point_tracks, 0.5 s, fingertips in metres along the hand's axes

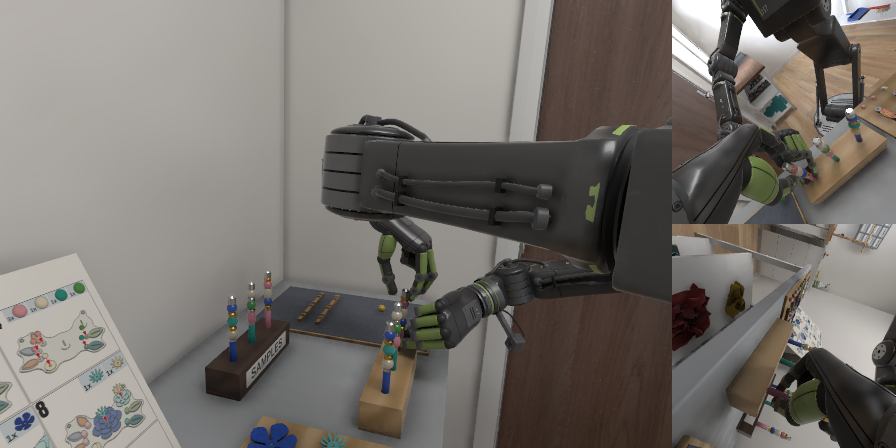R 113 193 700, -90 28 34, -29 19 -94, 1, tips 16 35 124, 17 55 126, 7 45 62, -10 43 56, -22 41 51. L 111 109 690, -3 98 21, -91 -12 41, 18, tips 15 -31 124, 25 -63 126, 6 -64 125, -10 -42 58, -22 -41 52. Base. Camera 404, 3 -98 -21
0: (473.2, 323.1, 0.660)
1: (402.4, 334.5, 0.710)
2: (400.7, 339.9, 0.691)
3 thumb: (0.016, 0.035, 0.124)
4 index: (0.017, 0.055, 0.126)
5 middle: (0.007, 0.045, 0.062)
6 ring: (-0.010, 0.043, 0.056)
7 little: (-0.022, 0.041, 0.051)
10: (406.6, 217.7, 0.665)
11: (390.7, 286.2, 0.698)
12: (412.8, 290.3, 0.682)
13 thumb: (0.015, -0.031, 0.124)
14 index: (0.025, -0.063, 0.126)
15 middle: (0.006, -0.064, 0.125)
16 ring: (-0.010, -0.042, 0.058)
17 little: (-0.022, -0.041, 0.052)
base: (0.000, 0.000, 0.000)

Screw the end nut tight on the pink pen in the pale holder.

0: (473.4, 323.5, 0.659)
1: (402.5, 335.0, 0.709)
2: (400.9, 340.3, 0.690)
3 thumb: (0.018, 0.050, 0.119)
4 index: (0.019, 0.039, 0.119)
7 little: (-0.021, 0.041, 0.051)
10: (407.2, 218.5, 0.662)
11: (392.2, 290.9, 0.678)
12: (411.3, 287.6, 0.696)
13 thumb: (0.015, -0.030, 0.124)
14 index: (0.023, -0.064, 0.125)
15 middle: (0.006, -0.064, 0.126)
16 ring: (-0.010, -0.041, 0.065)
17 little: (-0.021, -0.039, 0.059)
